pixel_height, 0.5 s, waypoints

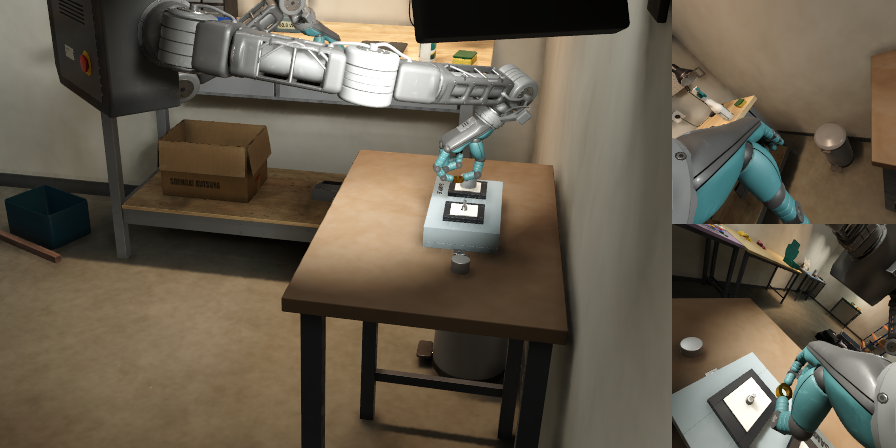R 258 636 1567, 0 100 -1, -99 0 -12, 9, tips 18 30 106, 18 63 108, 6 45 64, -10 42 58. L -20 553 2159, 0 100 0, -82 0 -57, 96, tips 15 12 123, 21 -106 124, 4 -106 125, -13 -107 122. Base. Camera 740, 0 42 91, 100 -1 0

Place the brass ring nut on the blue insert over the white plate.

R465197081500501500496t500502499i501496498m500499500r500499501 L325068187 B500500500
